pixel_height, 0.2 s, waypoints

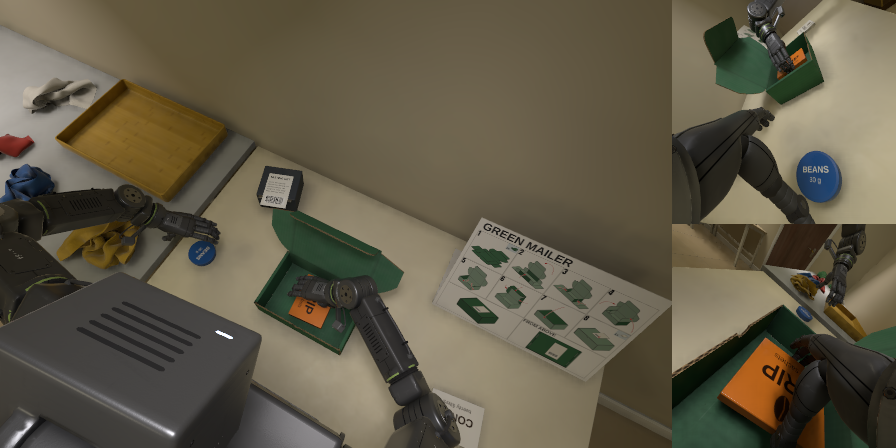R -58 981 273, -10 99 -5, -91 -7 41, 81, tips -6 -14 97, 17 104 96, 3 88 103, -12 88 101, -24 100 75. L -387 933 431, 4 100 0, -100 4 6, 81, tips 13 31 89, 18 -110 90, 3 -110 91, -11 -111 88, -26 -105 69. Base. Camera 1036, 1 89 46, 100 -1 0

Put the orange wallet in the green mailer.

R311305025500500500499t499512503m500493501r501491501l500500500 L191240102t500500500i500500501m500500500r500501500l500500500 B500500500
